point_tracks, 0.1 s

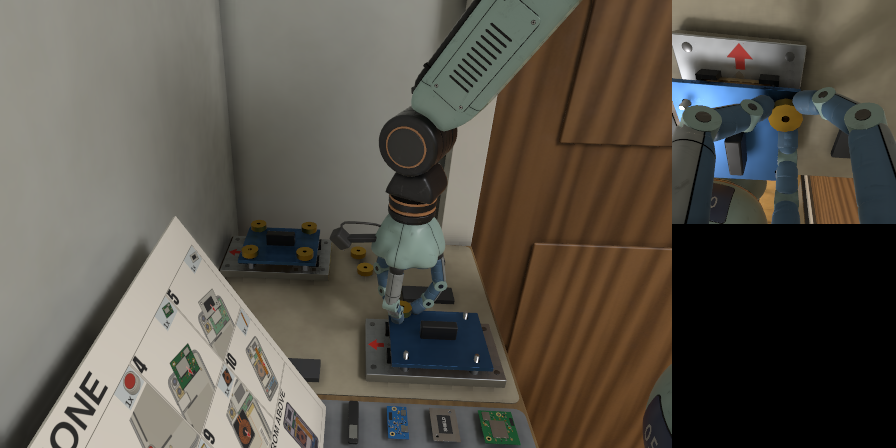R 94 117 739, -1 87 50, 46 -44 77, 21, tips 0 -17 146, 18 6 146, -14 12 146. Base. Camera 519, 2 -86 -50
0: (408.6, 232.9, 0.680)
1: (396.4, 314.3, 0.724)
2: (406.8, 298.1, 0.755)
3: (0.000, -0.017, 0.146)
4: (0.018, 0.006, 0.146)
5: (-0.014, 0.012, 0.146)
base: (0.000, 0.000, 0.000)

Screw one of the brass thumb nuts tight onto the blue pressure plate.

0: (407.9, 232.1, 0.679)
1: (397.1, 310.4, 0.729)
2: (404.9, 300.4, 0.749)
3: (0.000, 0.008, 0.131)
4: (-0.015, -0.005, 0.124)
5: (0.013, -0.011, 0.124)
